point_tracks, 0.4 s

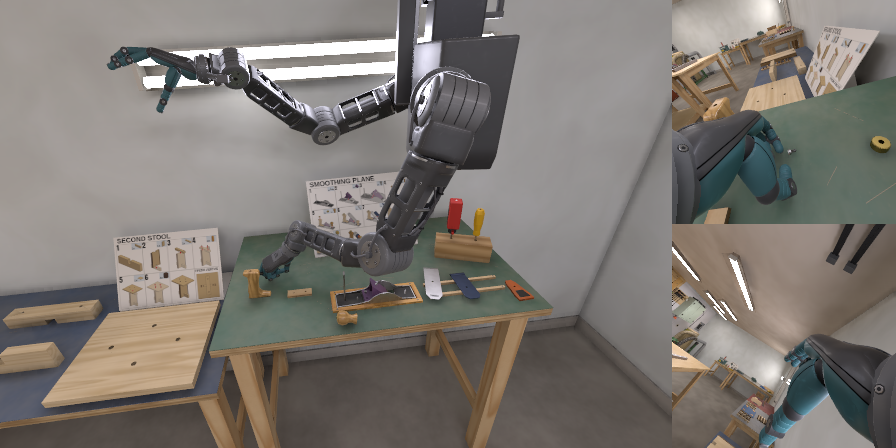R -457 -316 705, -74 67 5, -58 -61 -54, 96, tips 15 -12 123, 21 106 124, 4 106 125, -13 107 122. L -214 184 1089, -3 73 69, 94 -22 28, 10, tips 18 -29 106, 18 -65 107, 7 -44 74, -10 -40 66. Base. Camera 680, -5 -88 -47
0: (174.6, 50.3, 0.699)
1: (159.8, 106.7, 0.737)
2: (113.0, 64.0, 0.674)
3: (0.015, -0.012, 0.123)
4: (0.021, 0.106, 0.124)
5: (0.004, 0.106, 0.125)
6: (-0.013, 0.107, 0.122)
10: (271.3, 252.2, 1.006)
11: (279.3, 273.2, 1.093)
12: (270.9, 275.5, 1.084)
13: (0.018, -0.029, 0.106)
14: (0.018, -0.065, 0.107)
15: (0.007, -0.044, 0.074)
16: (-0.010, -0.040, 0.066)
base: (0.000, 0.000, 0.000)

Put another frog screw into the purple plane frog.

0: (174.6, 50.3, 0.699)
1: (159.8, 106.8, 0.737)
2: (113.0, 64.1, 0.674)
10: (269.3, 253.0, 1.014)
11: (276.6, 273.8, 1.100)
12: (268.4, 276.5, 1.090)
15: (0.007, -0.043, 0.074)
